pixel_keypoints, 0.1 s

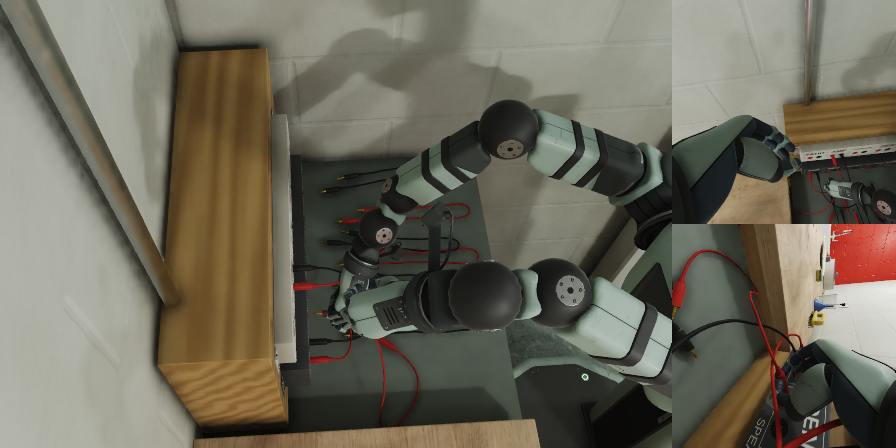R -8 172 1312, -55 44 71, 5 86 -50, 2, tips 15 28 90, 15 48 92, 5 38 52, -8 36 47. L 38 79 850, -7 -13 99, 90 -44 1, 9, tips 13 -29 105, 18 -50 105, 3 -50 105, -10 -51 102. Base. Camera 1363, -1 -50 -87

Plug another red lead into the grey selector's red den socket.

R532600500495629499495642501t501506498i501495497m500500500r500500500 L544633500543587500519604500t500500500i500499500m500500500r500499500 B500500500
